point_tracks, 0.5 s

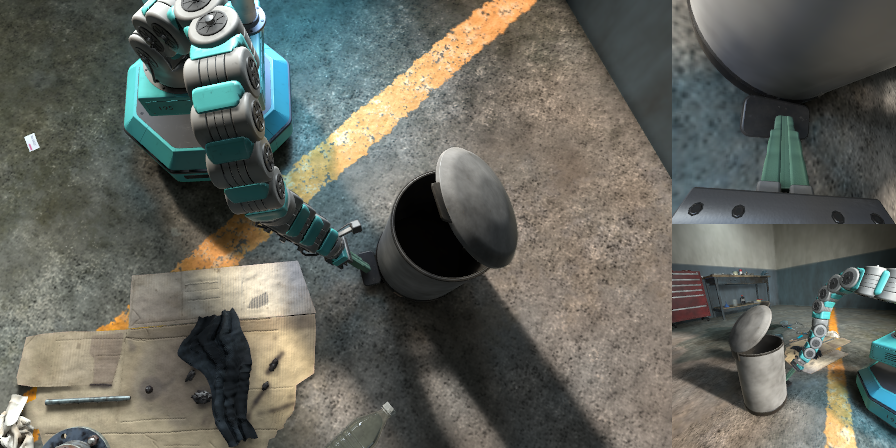R 80 118 1275, 60 43 67, 20 74 -65, 0. Camera 1296, 1 -28 -96
0: (338.0, 249.4, 1.194)
1: (363.6, 263.6, 1.281)
2: (365.4, 269.5, 1.268)

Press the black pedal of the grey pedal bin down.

0: (338.3, 250.3, 1.208)
1: (363.4, 264.3, 1.295)
2: (365.2, 270.1, 1.283)
